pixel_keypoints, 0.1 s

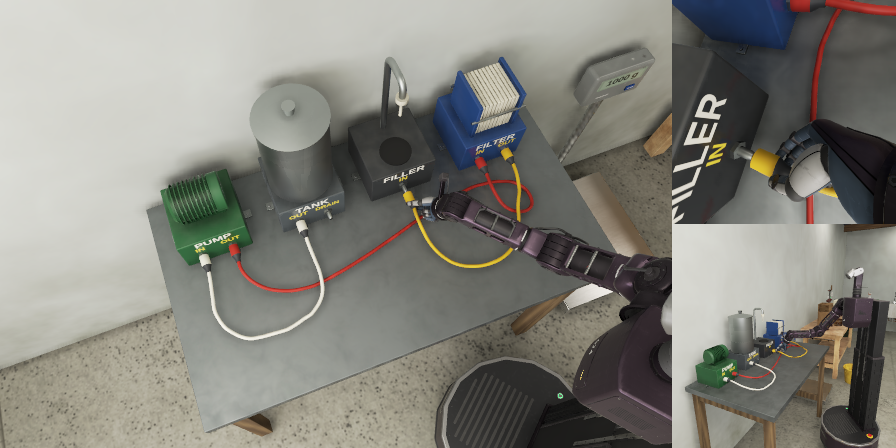R 216 -57 1597, -81 -5 58, 57 6 82, 16, tips 12 24 104, 19 55 105, 4 50 105, -8 36 47, -18 35 43. Base. Camera 1488, -3 -41 -91

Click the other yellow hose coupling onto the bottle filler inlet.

R614467501572464505576466498t503526489i499485495m501488494r500500500l500500500
